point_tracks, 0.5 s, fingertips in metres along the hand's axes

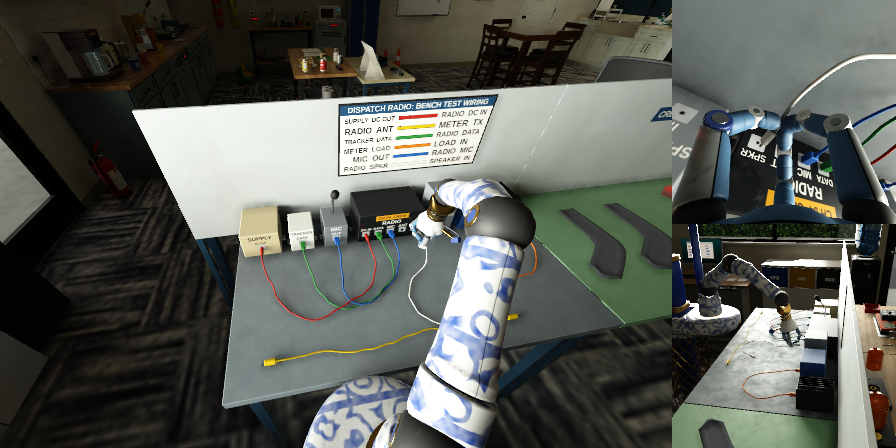R 297 59 941, -5 58 81, -98 14 -16, 1, tips 0 -13 133, 3 3 133, -8 5 132. Base. Head -10 42. Camera 721, 0 -74 -67
0: (431.8, 219.6, 0.843)
1: (423.0, 239.5, 0.942)
2: (417.3, 240.5, 0.939)
3 thumb: (0.000, -0.013, 0.133)
4 index: (0.003, 0.003, 0.133)
5 middle: (-0.008, 0.005, 0.132)
base: (0.000, 0.000, 0.000)
head: (-0.173, 0.734)

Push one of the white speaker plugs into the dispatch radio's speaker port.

0: (428.8, 221.7, 0.864)
1: (420.4, 240.9, 0.963)
2: (415.2, 241.7, 0.960)
3 thumb: (0.000, -0.008, 0.130)
4 index: (-0.004, -0.002, 0.128)
5 middle: (-0.005, 0.003, 0.129)
